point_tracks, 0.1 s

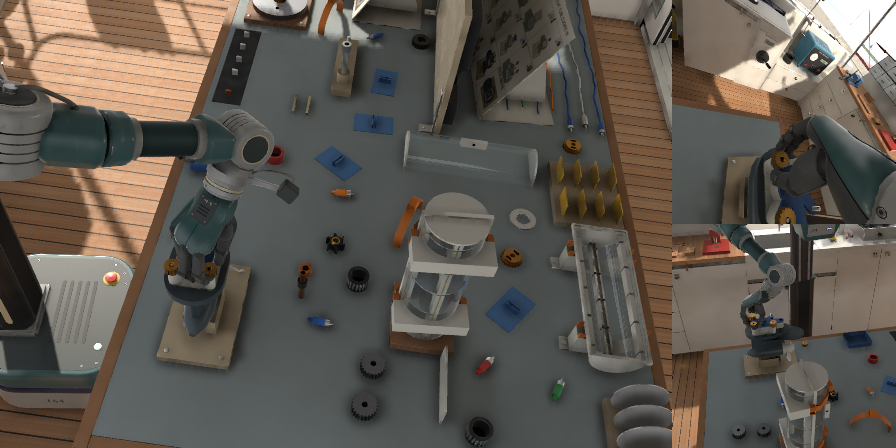R -200 69 1110, -8 63 78, -59 60 -54, 25, tips 15 27 125, 24 67 126, 6 66 125, -10 40 67, -21 39 60. Camera 1163, 9 -62 -78
0: (203.9, 218.4, 1.017)
1: (218.7, 257.3, 1.122)
2: (199.2, 275.3, 1.098)
3: (0.015, 0.027, 0.125)
4: (0.024, 0.067, 0.126)
5: (0.006, 0.066, 0.125)
6: (-0.010, 0.040, 0.067)
7: (-0.021, 0.039, 0.060)

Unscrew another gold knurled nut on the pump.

0: (203.9, 218.4, 1.017)
1: (218.5, 257.3, 1.122)
2: (199.2, 275.2, 1.098)
4: (0.023, 0.067, 0.126)
5: (0.006, 0.067, 0.125)
6: (-0.010, 0.040, 0.066)
